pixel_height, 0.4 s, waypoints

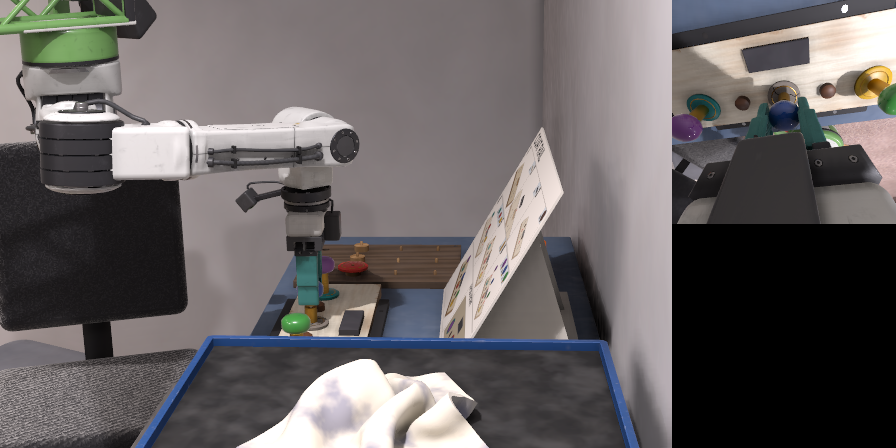R -53 501 1510, 0 100 0, -9 0 -100, 36. Base. Camera 572, -1 26 97, 100 3 0

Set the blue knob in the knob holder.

R309291070500500500511 B500500500
